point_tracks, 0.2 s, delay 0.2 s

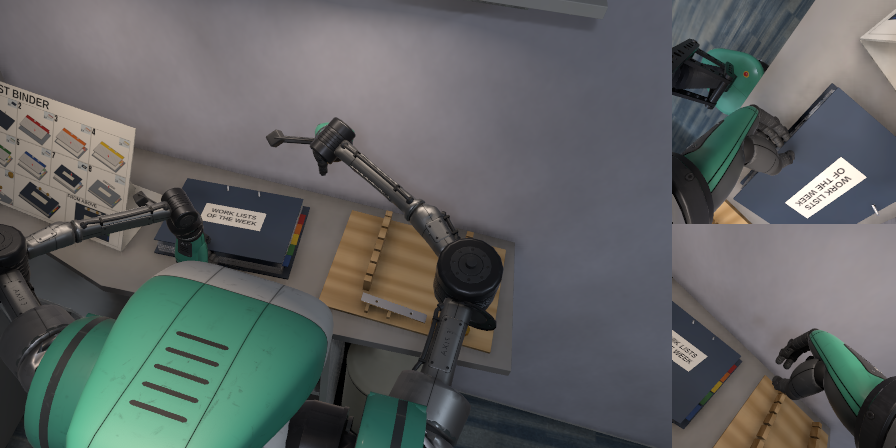R -25 -125 1276, -5 54 84, 5 -84 55, 18, tips 15 30 125, 24 63 126, 6 63 125, -10 40 66, -21 39 59. L -298 51 1401, 26 -6 96, 32 -94 -14, 13, tips 15 -33 124, 21 -61 126, 4 -60 125, -12 -61 122, -27 -63 109. Base. Camera 2050, 5 -63 -77
0: (324.9, 123.1, 1.175)
1: (322.4, 169.9, 1.265)
2: (323.5, 155.5, 1.286)
3: (0.015, 0.030, 0.125)
4: (0.024, 0.063, 0.126)
5: (0.006, 0.063, 0.125)
6: (-0.010, 0.040, 0.066)
7: (-0.021, 0.039, 0.059)
10: (176.3, 250.7, 1.285)
11: (205.4, 238.7, 1.398)
12: (201.3, 252.1, 1.403)
13: (0.015, -0.033, 0.124)
14: (0.021, -0.061, 0.126)
15: (0.004, -0.060, 0.125)
16: (-0.012, -0.061, 0.122)
17: (-0.027, -0.063, 0.109)
base: (0.000, 0.000, 0.000)

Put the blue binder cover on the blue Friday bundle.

0: (324.8, 123.2, 1.175)
1: (322.3, 170.0, 1.265)
2: (323.4, 155.5, 1.286)
7: (-0.021, 0.039, 0.060)
10: (167.1, 260.5, 1.250)
11: (199.0, 241.5, 1.359)
12: (195.8, 254.6, 1.367)
16: (-0.012, -0.062, 0.122)
17: (-0.027, -0.062, 0.109)
